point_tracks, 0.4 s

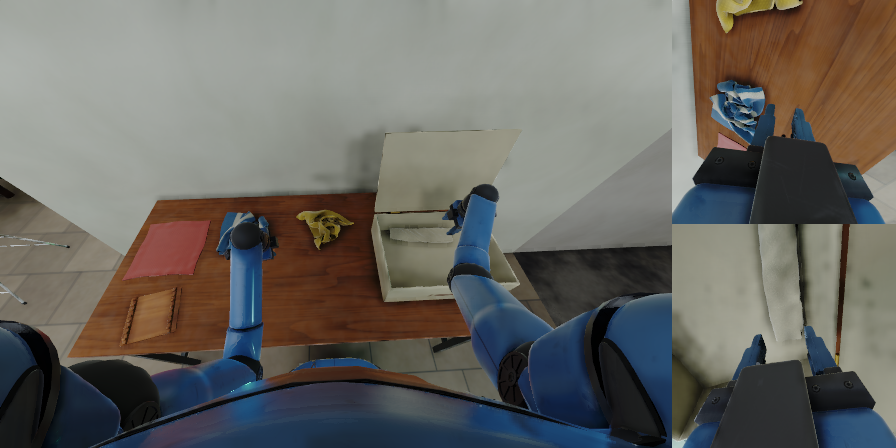R 458 5 910, -4 42 91, -5 -91 42, 57. L -228 89 783, -1 25 97, 21 95 -25, 27. Base. Camera 874, 0 -60 -80
0: (464.7, 210.2, 0.801)
1: (450.4, 232.9, 0.893)
2: (445.5, 215.8, 0.926)
10: (259.0, 242.6, 0.667)
11: (270.7, 254.9, 0.777)
12: (268.9, 242.0, 0.789)
base: (0.000, 0.000, 0.000)

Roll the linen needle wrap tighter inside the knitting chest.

0: (463.1, 211.8, 0.790)
1: (445.5, 234.4, 0.885)
2: (446.4, 214.8, 0.918)
10: (259.0, 242.6, 0.667)
11: (270.7, 255.0, 0.777)
12: (268.9, 242.0, 0.788)
